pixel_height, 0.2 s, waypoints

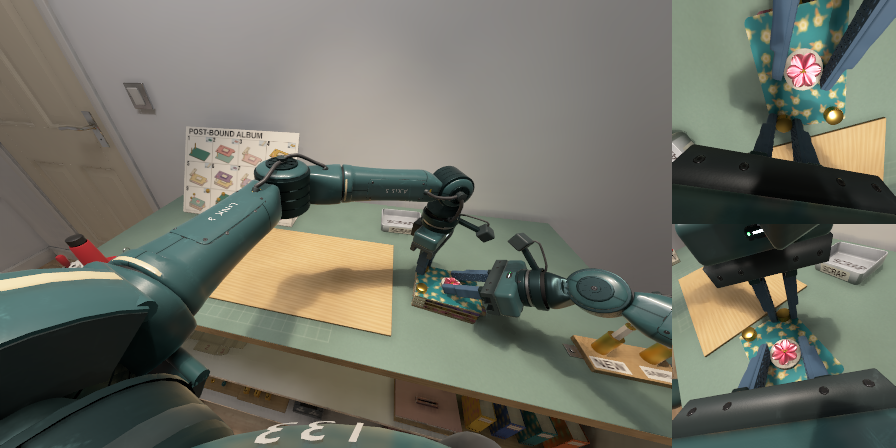R 258 392 323, -60 56 56, 68 0 73, 40. L 211 396 375, 0 100 0, -69 -1 -72, 22. Base. Head 29 36. Camera 450, 0 59 81, 100 0 0

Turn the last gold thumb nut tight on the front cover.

R452281058500499500490 L423265054500553500495 B500500500
